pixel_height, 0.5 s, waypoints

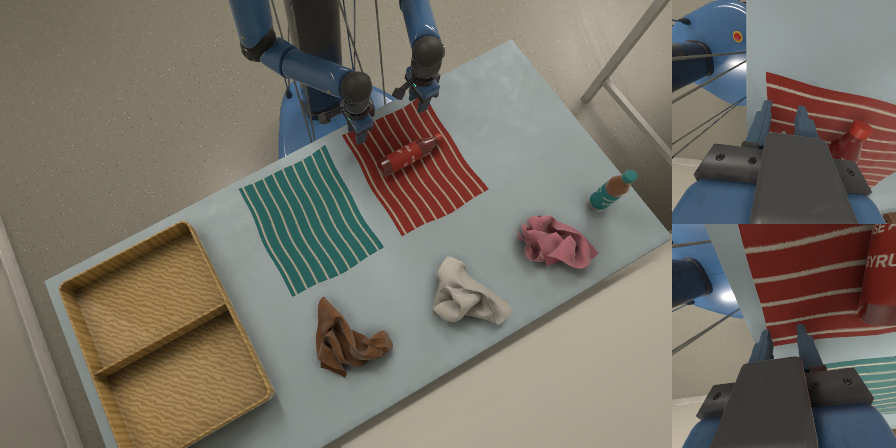R 2 1284 687, 0 100 -1, 48 -1 -88, 36. L 177 1283 781, 0 100 -1, 48 0 -88, 35. Base. Camera 1318, -4 95 31, 100 4 0

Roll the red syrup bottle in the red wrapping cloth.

R356134025500500500500 L417103026500500500500 B500500500
